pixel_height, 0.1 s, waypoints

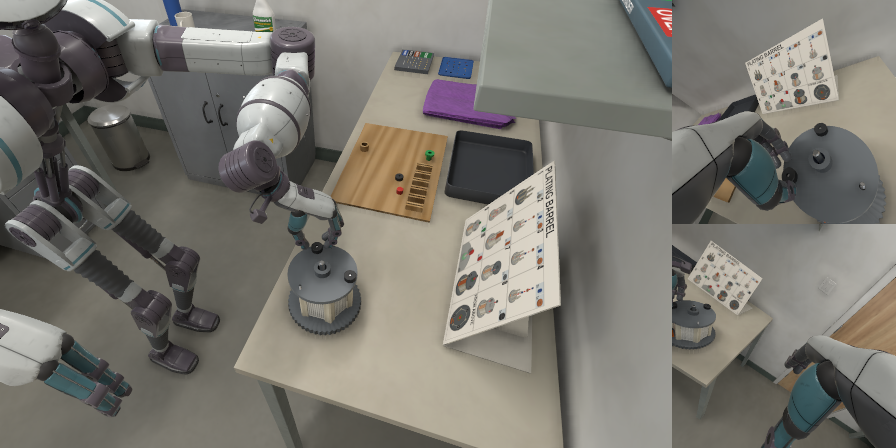R -361 504 193, 0 100 0, 96 0 -27, 119, tips 21 -14 152, 30 130 154, 6 130 155. L -58 674 575, -1 100 -1, -97 -1 -26, 32, tips 22 -32 153, 34 -84 154, 9 -84 155. Base. Camera 844, -1 73 68, 100 2 0

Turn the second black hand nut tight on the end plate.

R069378340500500500500i500500500m500500500 L315242160502497500491t500493500i500505500m500506500 B501501500
